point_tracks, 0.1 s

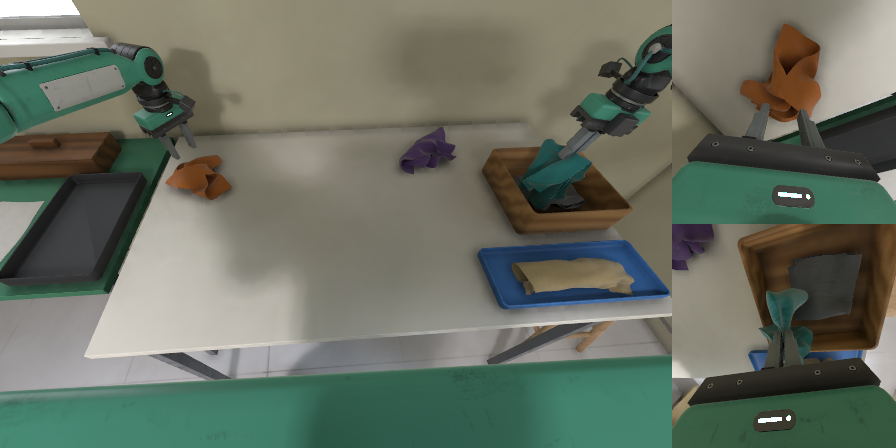R 512 -155 618, -19 60 78, 98 7 18, 4. L -399 -197 732, 0 60 80, -54 68 -50, 42. Head -3 53. Camera 573, 0 -60 -80
0: (620.6, 101.7, 0.524)
1: (562.7, 151.9, 0.616)
2: (571.6, 153.2, 0.620)
10: (158.7, 104.7, 0.635)
11: (172.2, 154.2, 0.716)
12: (191.5, 141.3, 0.747)
head: (-0.050, 0.923)

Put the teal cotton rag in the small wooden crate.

0: (618.9, 111.1, 0.547)
1: (561.9, 157.7, 0.638)
2: (569.4, 159.1, 0.642)
10: (158.9, 104.7, 0.636)
11: (172.4, 154.2, 0.716)
12: (191.7, 141.3, 0.748)
